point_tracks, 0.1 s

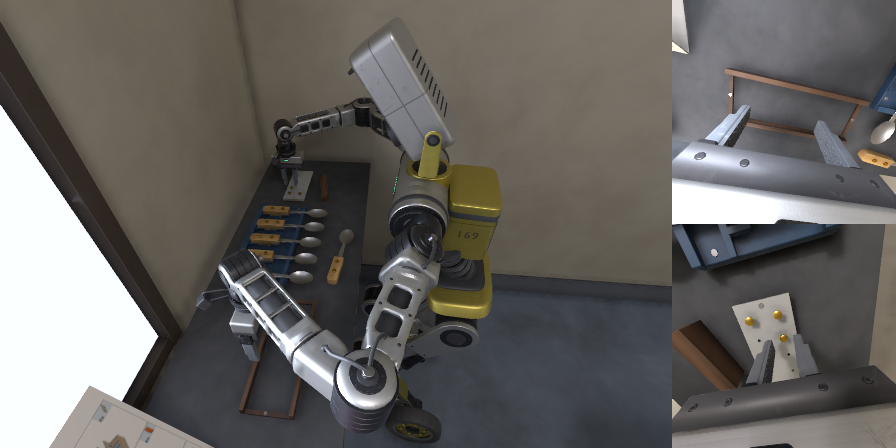R -170 -160 1316, 3 75 66, -99 -6 11, 27. L -161 238 752, 3 75 66, 13 -65 74, 90. Base. Camera 792, -3 -75 -66
0: (285.9, 152.4, 1.237)
1: (296.0, 180.8, 1.313)
2: (283.7, 180.3, 1.319)
10: (249.6, 299.2, 0.674)
11: (267.4, 311.7, 0.793)
12: (252.5, 357.1, 0.712)
base: (0.000, 0.000, 0.000)

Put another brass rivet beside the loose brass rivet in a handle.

0: (286.2, 154.4, 1.242)
1: (296.2, 182.6, 1.318)
2: (284.0, 182.0, 1.324)
10: (249.7, 299.4, 0.674)
11: (267.5, 311.8, 0.793)
12: (252.6, 357.2, 0.712)
